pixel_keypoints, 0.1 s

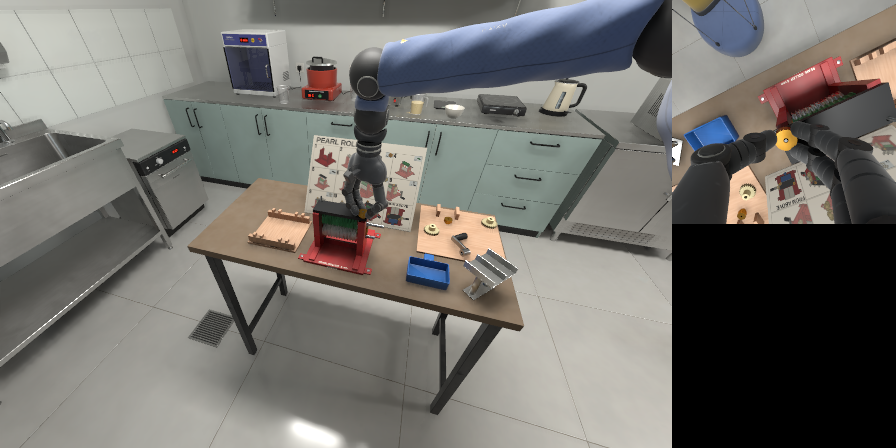R 81 -40 770, 0 77 64, -70 -45 55, 16, tips 0 -20 176, 15 18 176, -15 19 177. Base. Head 2 39. Camera 649, 0 -77 -63

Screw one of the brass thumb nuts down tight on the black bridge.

R529424501527482504524475498t500526488i500483493m500482493 B500500500
